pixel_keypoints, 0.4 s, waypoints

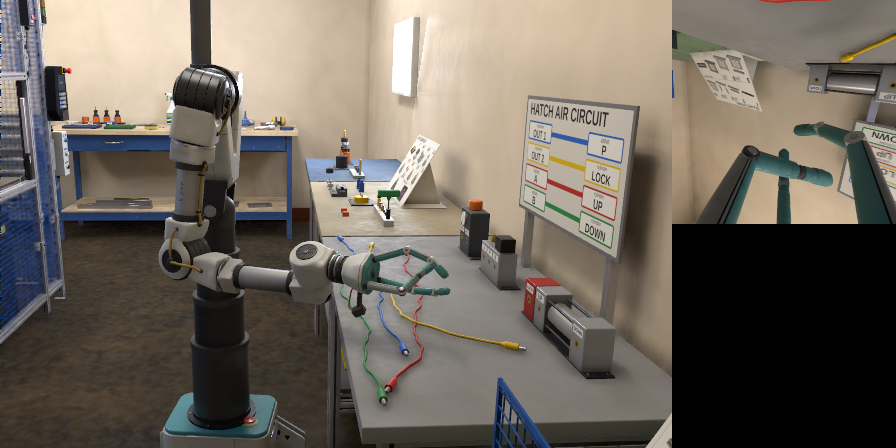R 201 120 1224, 88 12 -46, 44 -57 69, 52, tips 0 53 154, 19 11 199, -19 11 199. Base. Camera 545, 1 -97 -23

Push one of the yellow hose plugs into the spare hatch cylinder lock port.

R580590513627650532642607506t500500501i501501501m499501501 B500500500
